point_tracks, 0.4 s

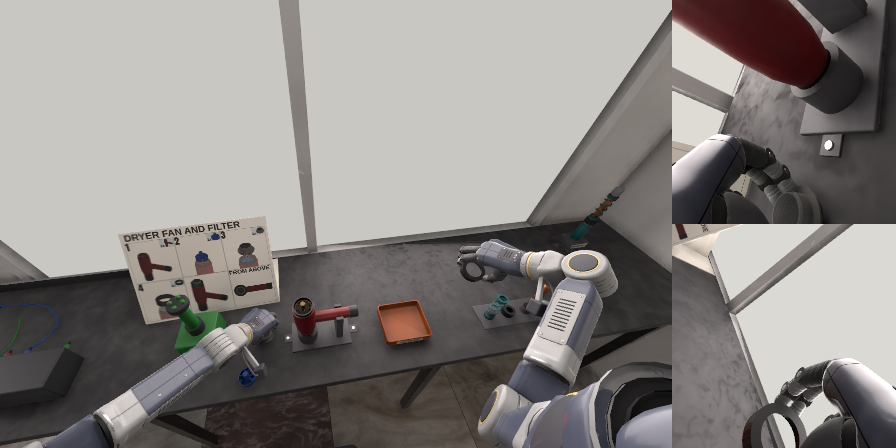R 369 122 696, -2 43 90, -74 -61 27, 52, tips 15 15 124, 24 81 126, 6 81 125, -10 43 56, -22 42 51. L -217 331 794, -18 57 80, -59 59 -55, 33, tips 15 -23 125, 24 -71 125, 6 -71 125, -10 -43 56, -22 -41 51. Base. Camera 811, 0 -72 -69
0: (500.1, 254.4, 0.588)
1: (485.5, 277.9, 0.686)
2: (461.6, 260.1, 0.706)
3: (0.015, 0.015, 0.124)
4: (0.024, 0.081, 0.126)
5: (0.006, 0.081, 0.125)
6: (-0.010, 0.043, 0.056)
7: (-0.022, 0.042, 0.051)
10: (261.8, 321.7, 0.698)
11: (257.0, 339.5, 0.779)
12: (270.0, 325.1, 0.809)
13: (0.015, -0.023, 0.125)
14: (0.024, -0.071, 0.125)
15: (0.006, -0.071, 0.125)
16: (-0.010, -0.043, 0.056)
17: (-0.022, -0.041, 0.051)
base: (0.000, 0.000, 0.000)

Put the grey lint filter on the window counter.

0: (500.1, 254.3, 0.588)
1: (483.0, 275.9, 0.688)
2: (464.0, 261.8, 0.704)
3: (0.016, 0.039, 0.119)
4: (0.022, 0.069, 0.124)
5: (0.007, 0.069, 0.122)
10: (261.9, 321.8, 0.698)
11: (255.6, 341.0, 0.777)
12: (271.1, 323.9, 0.812)
13: (0.015, -0.017, 0.125)
14: (0.024, -0.077, 0.126)
15: (0.006, -0.076, 0.125)
16: (-0.010, -0.042, 0.056)
17: (-0.021, -0.041, 0.051)
